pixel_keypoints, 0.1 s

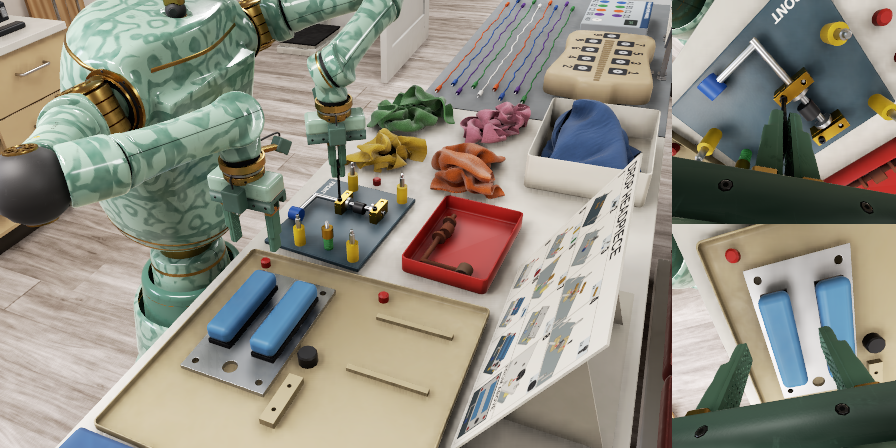R -131 22 1024, 6 82 57, 90 21 -39, 64. L 4 -107 1248, 6 81 58, 99 -10 5, 4. Base. Camera 737, -6 -82 -57

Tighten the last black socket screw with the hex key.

R408424500 L498335500506417499497417502 B500500500
